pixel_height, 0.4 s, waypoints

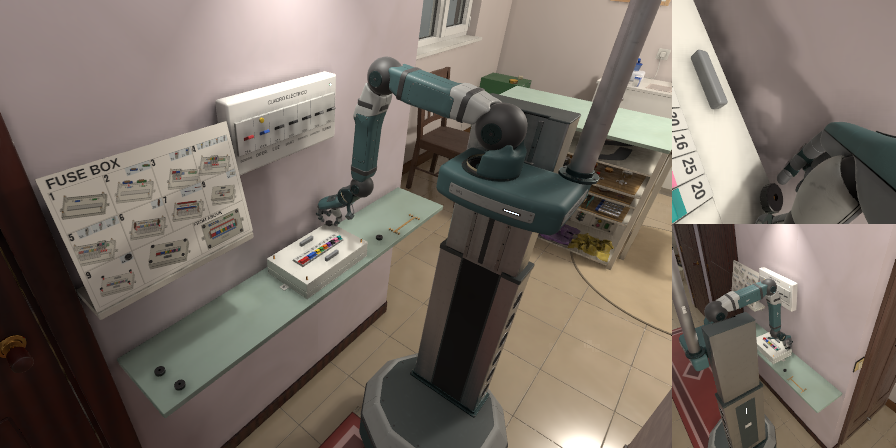R -4 855 1292, 3 96 27, -93 -7 37, 22, tips 14 21 124, 15 72 126, 6 43 74. Base. Camera 936, 1 56 83, 100 -3 0

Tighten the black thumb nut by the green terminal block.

R328220081512486495499t500500500i500500500m500500500 B500500500
